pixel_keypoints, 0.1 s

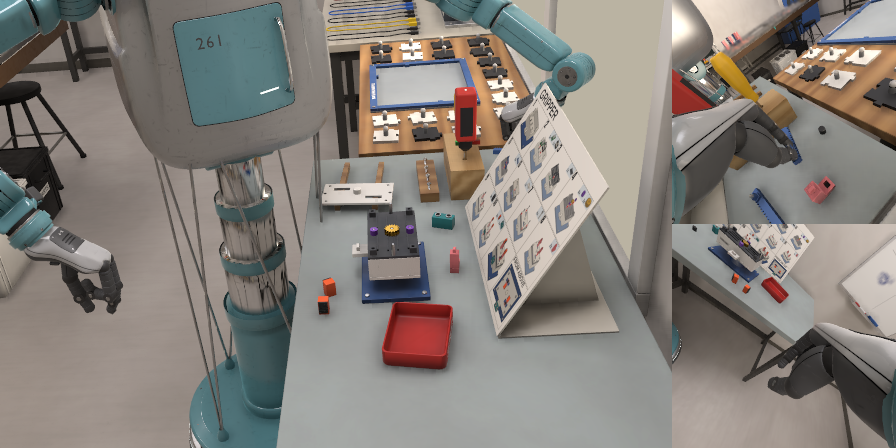R -352 120 1128, 9 86 51, 98 3 -21, 10, tips 15 29 125, 15 64 125, 7 44 74. L 404 -179 1675, 15 71 69, 96 6 -27, 0, tips 15 -38 125, 16 -55 126, 6 -44 66. Base. Camera 1599, -9 -86 -51

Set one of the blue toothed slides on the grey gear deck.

R243517500254618500274619499t500500500i500499500m500500500 L682304491685371493673372492t501493498i501507497m500500500
